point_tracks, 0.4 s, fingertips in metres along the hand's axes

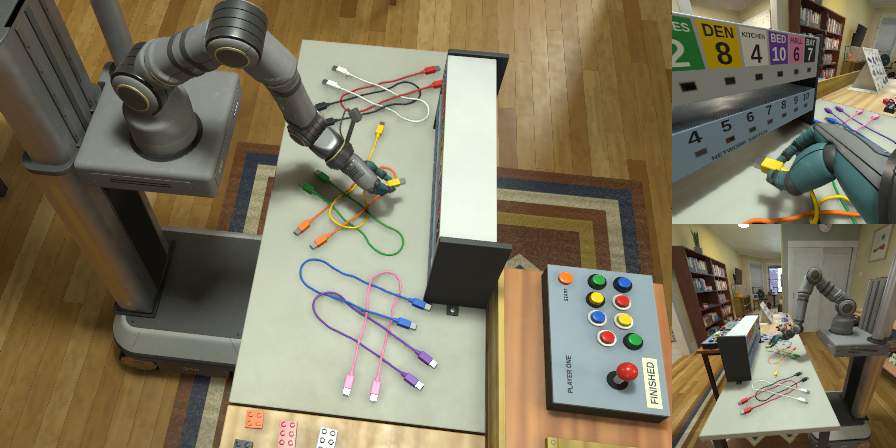R 112 -85 1433, 67 16 72, 33 81 -49, 3, tips 14 29 104, 13 51 105, 5 38 54. Base. Camera 1262, 0 -52 -86
0: (351.0, 170.4, 1.346)
1: (386.1, 178.3, 1.438)
2: (390.3, 186.9, 1.427)
3 thumb: (0.014, 0.029, 0.104)
4 index: (0.013, 0.051, 0.105)
5 middle: (0.005, 0.038, 0.054)
base: (0.000, 0.000, 0.000)

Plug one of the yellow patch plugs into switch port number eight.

0: (354.8, 192.3, 1.305)
1: (395.3, 214.6, 1.380)
2: (394.9, 223.2, 1.370)
3 thumb: (0.014, 0.038, 0.101)
4 index: (0.014, 0.042, 0.102)
5 middle: (0.005, 0.038, 0.053)
